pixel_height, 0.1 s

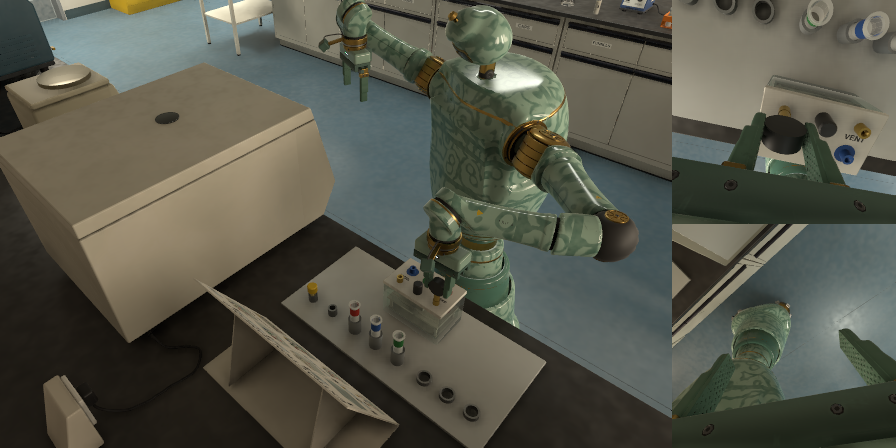R 34 629 1357, 0 100 0, -36 0 93, 110. L 196 821 759, 1 100 -2, -72 2 70, 38. Base. Camera 990, -2 64 77, 100 3 0

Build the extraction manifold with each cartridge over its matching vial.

R354087361 L437286168501500499515 B500500500
